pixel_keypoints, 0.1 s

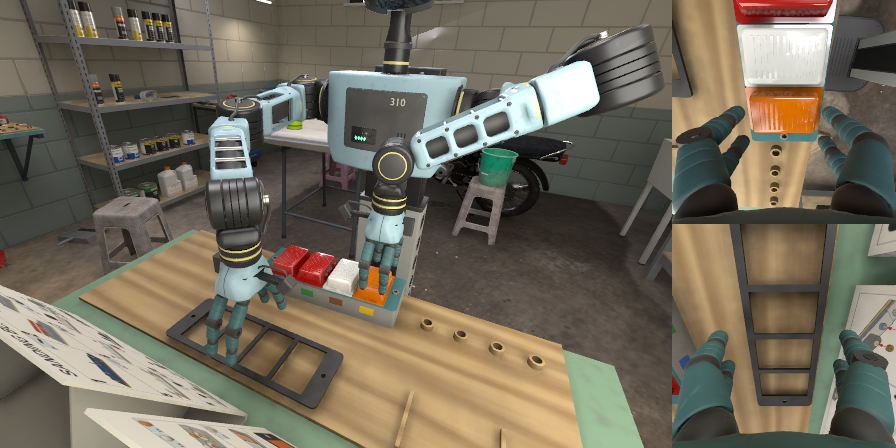R -144 166 526, -4 88 47, -43 41 -81, 112, tips 19 -66 131, 19 66 131, -19 66 131, -19 -66 131. L 87 91 620, -4 89 46, 38 -41 83, 80, tips 19 48 131, 19 -49 131, -19 -48 131, -19 48 131. Base. Camera 464, 4 -88 -47

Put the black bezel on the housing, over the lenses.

R408582529437630523388709528i500500500m500500500r500501500 L581482445575552440567585463t500488500i500511500m500511500r500489500 B500500500
